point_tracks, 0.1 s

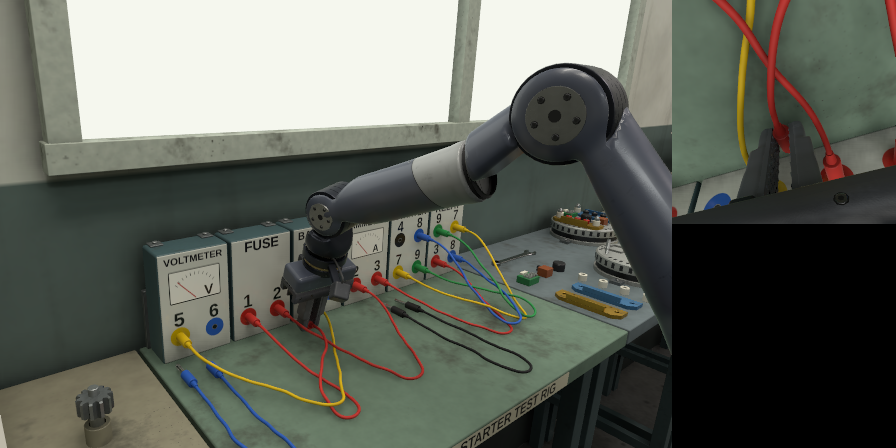R -47 164 853, -21 83 52, -81 15 -57, 12. Base. Camera 423, 3 -96 -28
0: (321.1, 263.8, 0.791)
1: (315.2, 317.3, 0.862)
2: (299.2, 322.2, 0.844)
base: (0.000, 0.000, 0.000)

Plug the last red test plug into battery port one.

0: (327.6, 253.7, 0.776)
1: (316.1, 307.8, 0.847)
2: (306.0, 310.7, 0.835)
